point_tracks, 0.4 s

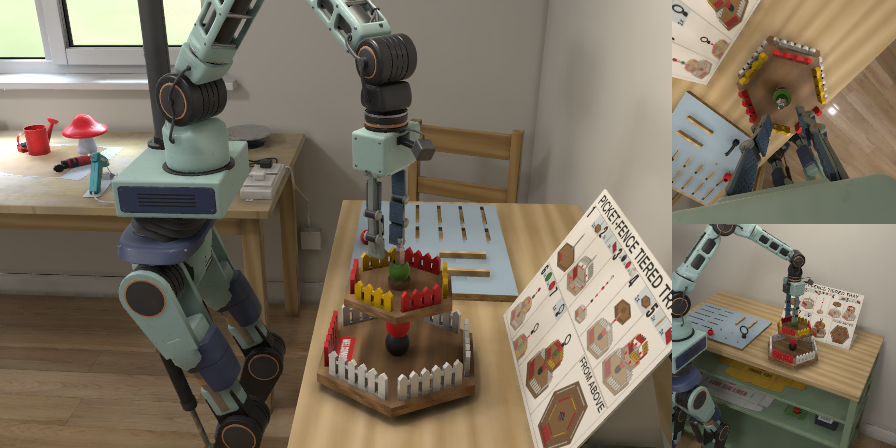R 80 23 1086, 3 91 41, -62 34 -71, 45. Base. Camera 701, -2 -91 -41
0: (385.5, 165.5, 1.037)
1: (397.3, 230.3, 1.109)
2: (374.0, 244.9, 1.063)
base: (0.000, 0.000, 0.000)

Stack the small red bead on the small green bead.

0: (348.9, 156.3, 1.113)
1: (361.7, 217.3, 1.186)
2: (338.5, 230.4, 1.140)
base: (0.000, 0.000, -0.001)
